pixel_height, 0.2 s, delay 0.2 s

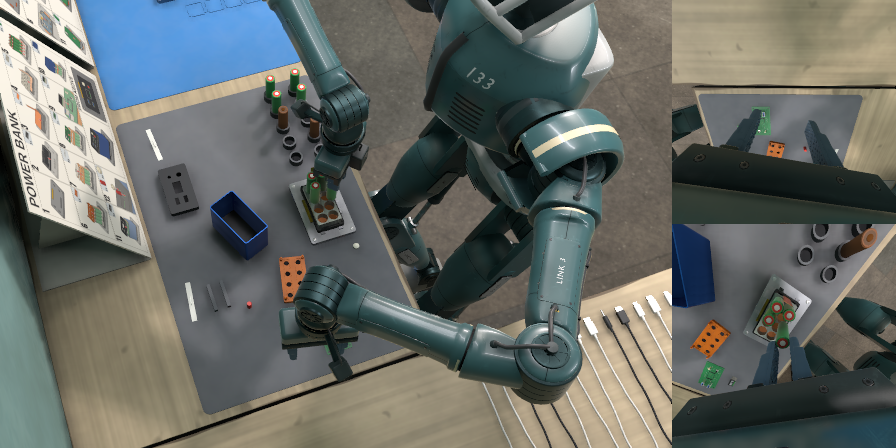R 75 1327 798, 0 100 0, 41 0 91, 17. L 41 1295 472, 0 100 0, -99 0 -14, 62. Base. Camera 1432, 5 88 47, 100 -6 0

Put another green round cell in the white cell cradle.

R331176101500500500492 L316348137
